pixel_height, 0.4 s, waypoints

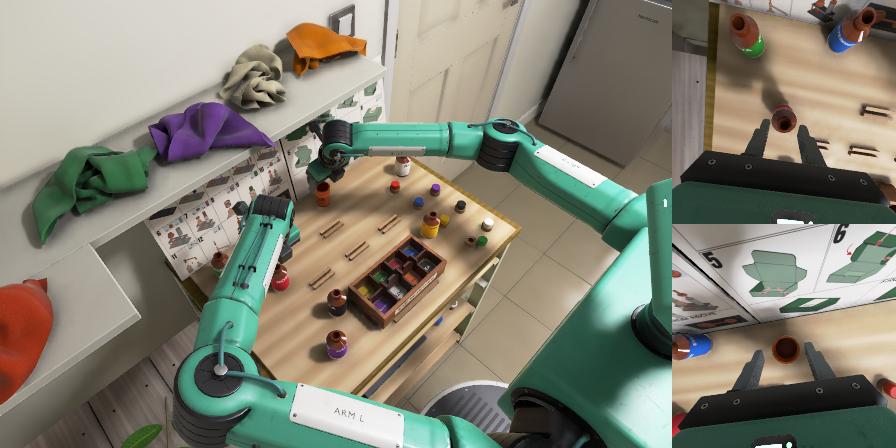R -62 853 818, -23 94 25, 73 -1 68, 60. L -165 835 545, -12 99 12, 73 0 68, 41. Base. Camera 953, -2 79 62, 100 3 0

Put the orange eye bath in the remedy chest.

R322187073 L275261117 B500500500
